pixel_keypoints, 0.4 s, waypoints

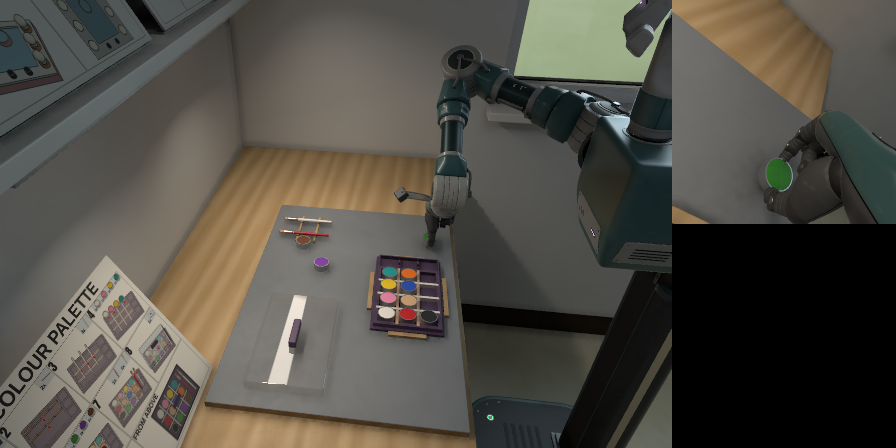R 239 31 1279, -1 82 58, 13 -57 81, 18, tips 15 23 124, 15 68 125, 7 44 68, -10 40 61, -21 40 55. Base. Camera 798, 1 -82 -57

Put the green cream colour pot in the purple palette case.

R601454458595520464594512455t502517496i502484496m500500497r500501497l500500497 B500500500
